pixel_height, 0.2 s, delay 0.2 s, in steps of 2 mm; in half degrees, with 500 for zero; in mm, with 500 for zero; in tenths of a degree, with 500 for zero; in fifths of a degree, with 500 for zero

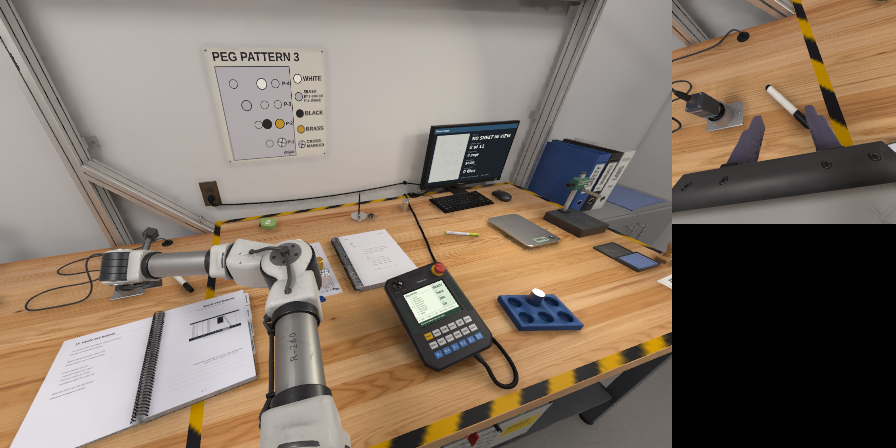R -478 502 553, -23 68 70, 96 1 30, 52. Base. Head -18 32. Camera 1490, 0 53 85, 100 0 0

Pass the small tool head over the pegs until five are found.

R166270495 B504568499
